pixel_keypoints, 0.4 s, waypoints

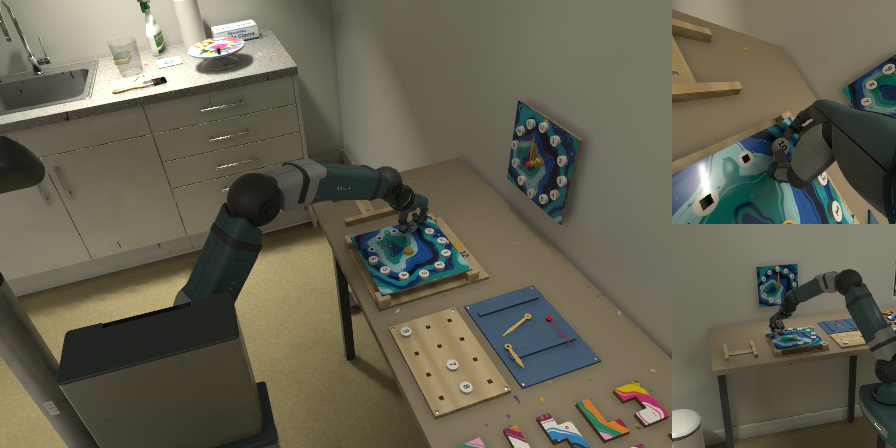R 206 11 1342, 9 79 61, 74 -46 49, 9, tips 18 29 106, 18 64 108, 7 43 68. Base. Camera 872, -9 -79 -61

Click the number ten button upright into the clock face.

R576451502573509503578503500t500501499i500496499m500500500 B500500500
